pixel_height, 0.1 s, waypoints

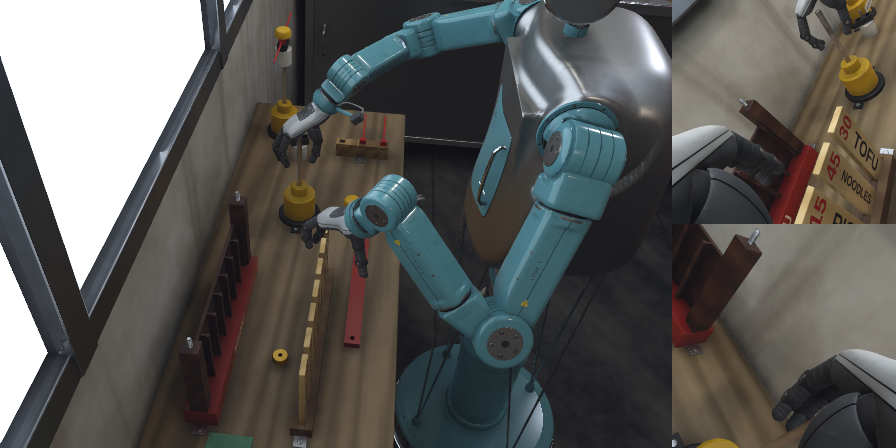R -49 897 1190, -2 100 0, -97 -2 -25, 44, tips 15 17 124, 22 76 125, 4 76 126. L 35 837 829, 0 100 0, 76 0 -65, 96, tips 15 12 123, 21 -106 124, 4 -106 125. Base. Camera 1065, 3 68 74, 100 -4 0

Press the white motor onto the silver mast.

R298142212501500501499t500500500i500500500m500499500 L337254228500499500500 B500500499
